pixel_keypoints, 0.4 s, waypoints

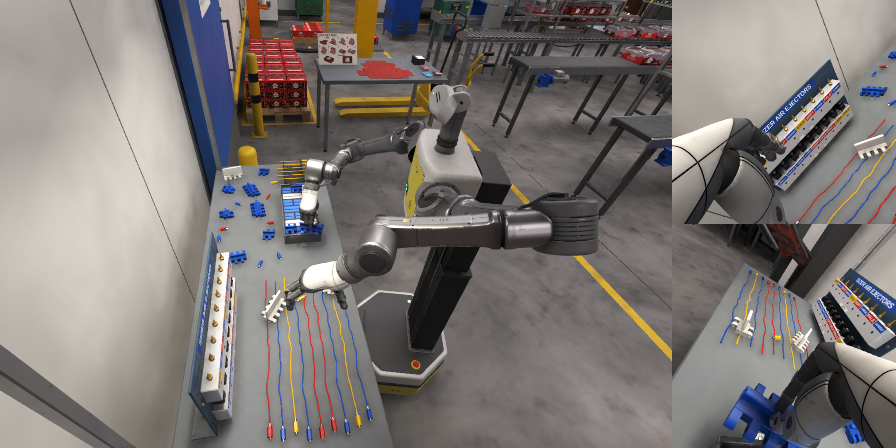R -106 0 1382, -7 75 66, -21 64 -74, 0, tips 17 41 134, 18 59 135, 7 48 68, -11 47 61. L -41 180 781, -5 73 68, 100 9 -2, 104, tips 9 10 133, 25 -112 135, 6 -113 135, -11 -113 131. Base. Camera 1066, 5 -73 -68

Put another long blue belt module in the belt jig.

R473457523473488522472493522t502519493i503481492m500500500r500500500 L483563500507615500456607500
